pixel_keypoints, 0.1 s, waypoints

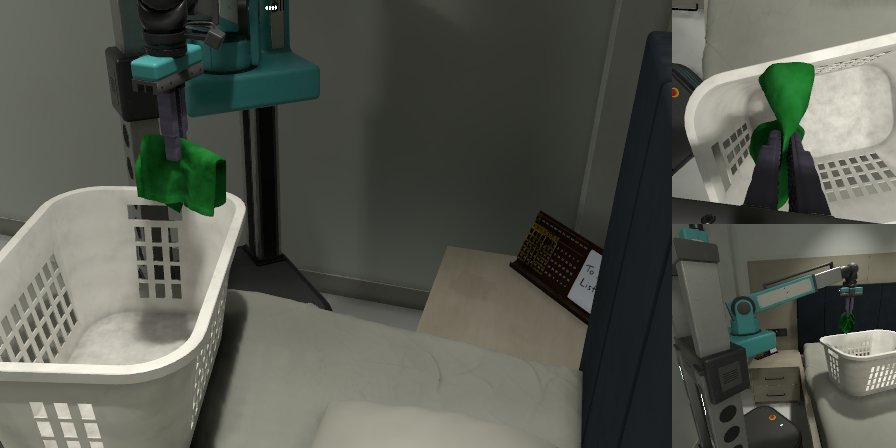R -266 -122 1219, -1 88 47, -39 43 -82, 9. Camera 1457, 1 -89 -46

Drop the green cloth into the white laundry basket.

R278319464292422464283430467
